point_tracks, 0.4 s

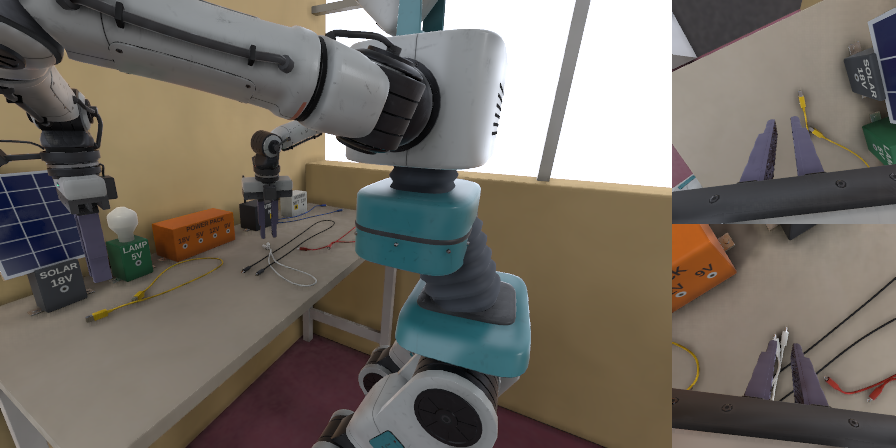R -197 26 902, -8 89 45, 93 -10 36, 21. L -405 80 529, -2 95 31, -72 -22 65, 21. Base. Camera 352, 2 -95 -30
0: (266.6, 193.7, 0.847)
1: (260.4, 232.7, 0.894)
2: (274.4, 231.1, 0.909)
10: (82.2, 201.8, 0.492)
11: (96.1, 266.1, 0.542)
12: (101.4, 273.8, 0.515)
base: (0.000, 0.000, 0.000)

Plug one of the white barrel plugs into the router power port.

0: (266.6, 193.7, 0.847)
1: (260.4, 232.6, 0.894)
2: (274.4, 231.1, 0.909)
10: (79.3, 204.2, 0.490)
11: (91.5, 269.1, 0.538)
12: (99.4, 276.1, 0.514)
